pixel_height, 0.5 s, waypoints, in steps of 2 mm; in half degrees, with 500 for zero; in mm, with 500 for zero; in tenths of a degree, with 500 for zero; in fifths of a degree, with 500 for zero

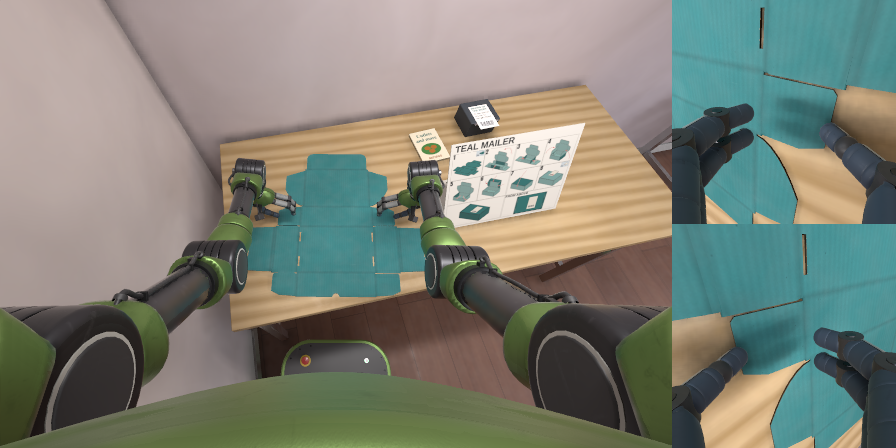R 177 930 494, -54 84 1, -84 -54 1, 56, tips 0 -40 146, 12 33 147, -12 33 147. L -175 930 498, 53 85 0, -85 53 1, 55, tips 0 39 146, 12 -33 147, -12 -33 147. Base. Head 0 64. Camera 1747, 0 90 44, 100 0 0

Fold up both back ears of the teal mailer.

R383207428500500501488t500507500i500500500m500500500 L287206427500500498490t500495500i500500500m500500500 B500500500
